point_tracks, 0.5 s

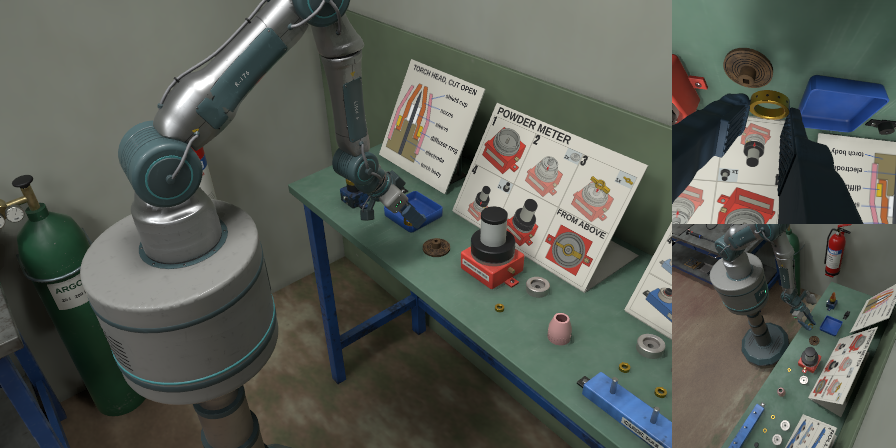R 177 -29 1539, 55 39 74, -49 -57 66, 32. Camera 1006, -11 -80 -59
0: (383.9, 189.3, 1.450)
1: (414.4, 216.8, 1.522)
2: (402.2, 204.9, 1.556)

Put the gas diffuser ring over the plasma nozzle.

0: (358.1, 159.0, 1.511)
1: (381.3, 180.2, 1.605)
2: (375.7, 176.7, 1.616)
